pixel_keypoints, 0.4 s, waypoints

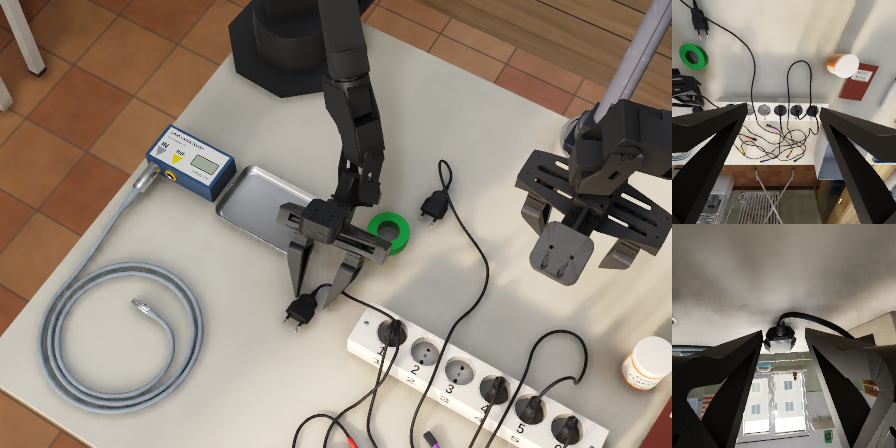R -31 94 1202, -32 92 23, 91 37 -20, 38. L 251 24 967, 0 50 86, 84 46 -27, 66. Camera 1128, 0 -46 -89

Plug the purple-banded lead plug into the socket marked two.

R501482501454594500491618501 L762441500
